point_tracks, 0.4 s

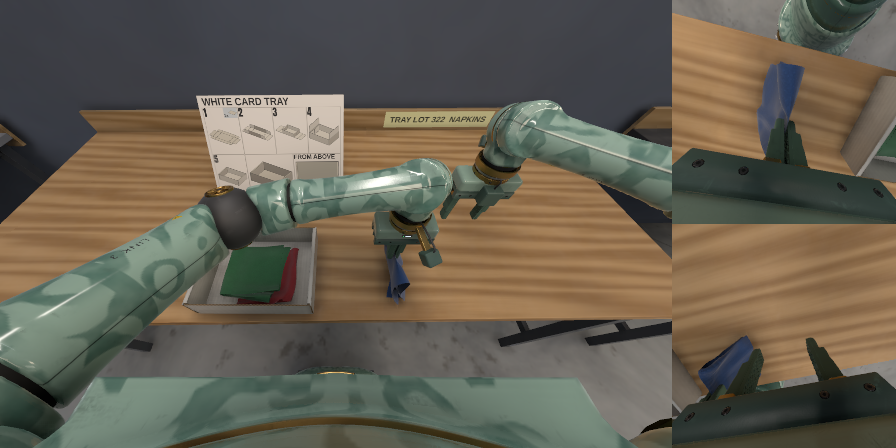R 286 -26 516, -1 58 82, 100 1 0, 60. L 128 64 504, 0 59 81, -100 0 0, 2. Base. Head 0 54. Camera 570, 0 -58 -81
0: (488.6, 172.2, 0.418)
1: (441.5, 211.7, 0.516)
2: (476.2, 212.1, 0.517)
10: (405.5, 219.7, 0.406)
11: (387.0, 251.7, 0.504)
12: (397.0, 251.7, 0.504)
base: (0.000, 0.000, 0.000)
head: (0.001, 0.948)

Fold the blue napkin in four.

0: (488.6, 172.2, 0.418)
1: (441.6, 211.6, 0.516)
2: (476.2, 212.1, 0.516)
10: (389.7, 220.0, 0.408)
11: (373.8, 252.0, 0.505)
12: (384.3, 252.0, 0.505)
